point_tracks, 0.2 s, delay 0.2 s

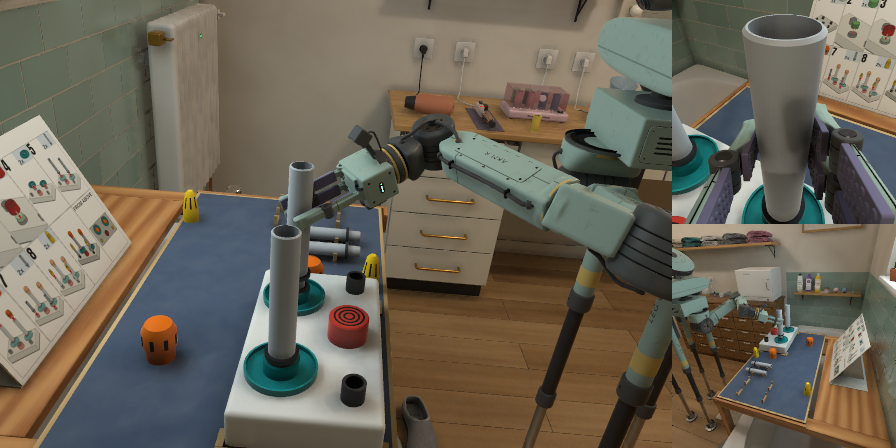R -54 -17 835, -86 46 -21, -43 -45 78, 34. Base. Camera 603, 8 -89 -46
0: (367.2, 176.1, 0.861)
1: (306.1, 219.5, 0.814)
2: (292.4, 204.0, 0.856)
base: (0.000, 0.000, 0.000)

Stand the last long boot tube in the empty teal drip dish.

0: (366.2, 182.2, 0.865)
1: (304.8, 225.0, 0.821)
2: (292.6, 210.9, 0.859)
